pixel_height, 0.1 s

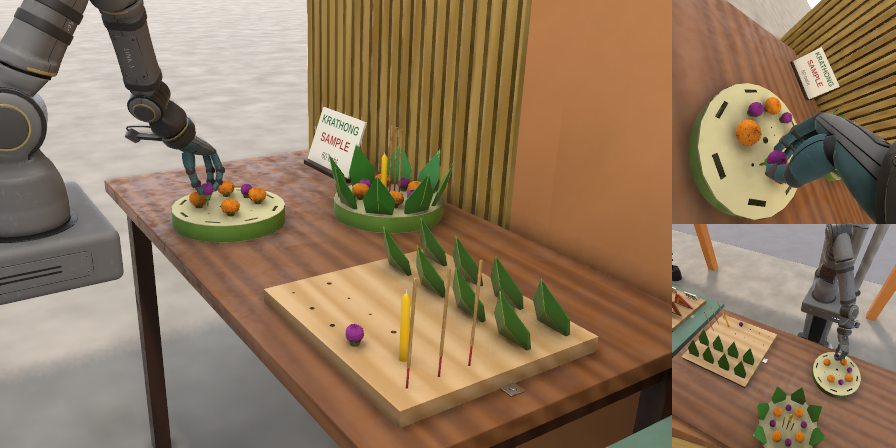R -253 440 1327, 14 99 -9, 56 0 83, 16, tips 13 24 104, 18 53 106, 3 53 105. Base. Camera 507, 0 36 93, 100 0 0

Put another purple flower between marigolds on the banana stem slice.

R205186067500500500485t499506499i500496499m500498499 B500500500
